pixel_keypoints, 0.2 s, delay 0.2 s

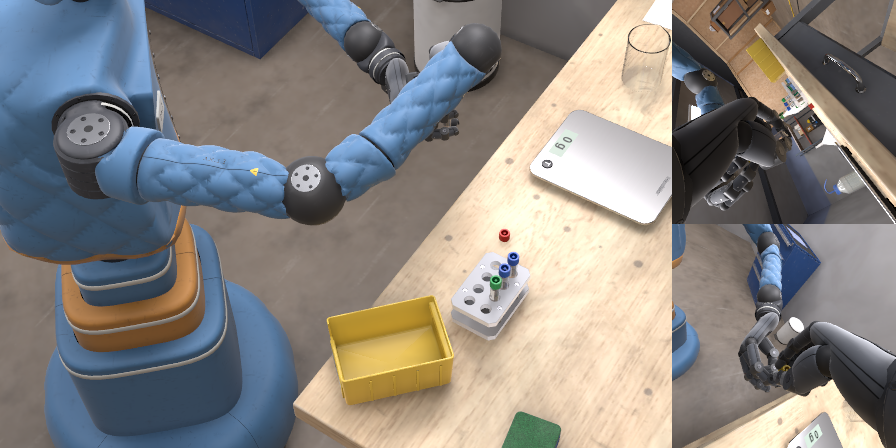R 173 -198 1760, 7 62 78, -15 -77 62, 5, tips 17 37 123, 24 55 124, 6 61 124, -14 43 56. L 192 -172 1817, 93 26 -27, 37 -75 56, 0, tips 23 -51 117, 25 -66 123, 6 -34 90, -14 -67 122. Camera 1409, -7 -62 -78

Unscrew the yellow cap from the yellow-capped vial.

R610227499611318500609306498t499525489i500490496m500479488r500500500 L545317501616334501611349500t502484490i499517494m500493509r501514494
